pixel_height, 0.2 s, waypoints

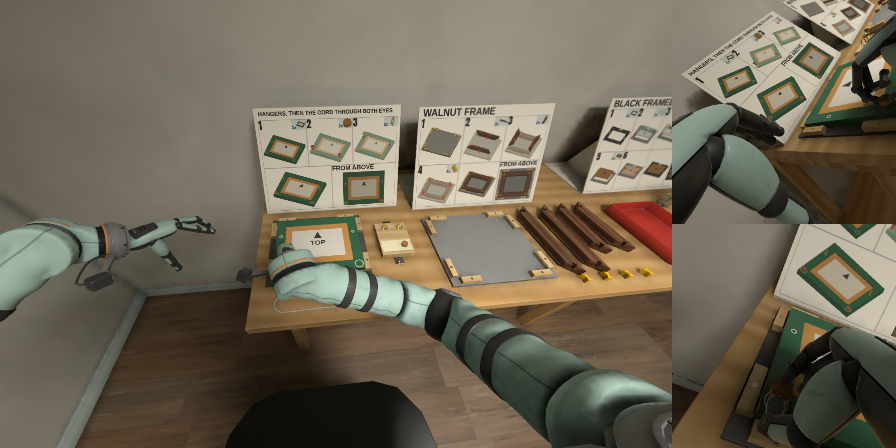R -140 486 286, -42 91 4, 7 -1 100, 6, tips 15 25 90, 15 51 92, 5 37 57. L -307 408 288, 32 93 14, -53 31 -79, 81, tips 13 10 103, 18 -89 104, 3 -90 105. Base. Head -5 42. Camera 519, 1 75 66, 100 -1 0

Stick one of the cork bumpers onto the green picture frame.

R276267029500500500496t500503499i500497499m500500500 L193247111t500500500i500500500m500500500 B500500500
